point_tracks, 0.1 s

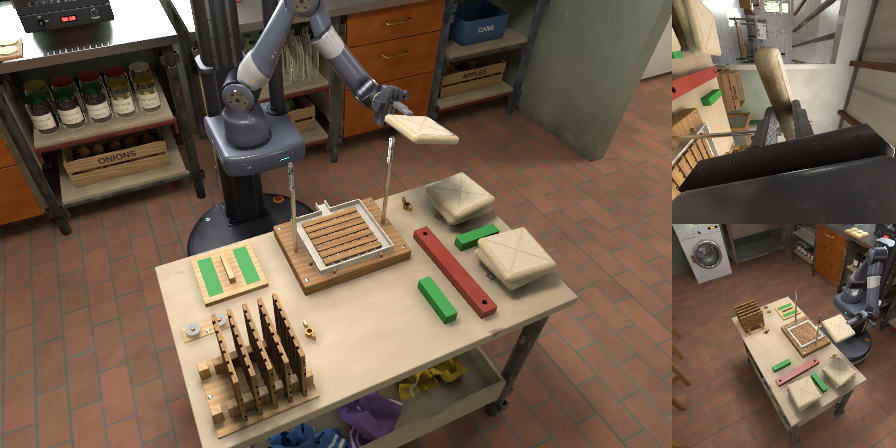R 194 -290 1384, 45 53 -72, 22 -84 -49, 24. Base. Camera 1055, 1 -71 -70
0: (382.7, 102.4, 1.470)
1: (402.9, 125.5, 1.395)
2: (407.6, 110.3, 1.373)
base: (0.000, 0.000, 0.000)

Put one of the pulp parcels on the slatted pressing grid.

0: (370.1, 98.7, 1.445)
1: (391.9, 113.4, 1.356)
2: (393.8, 106.1, 1.348)
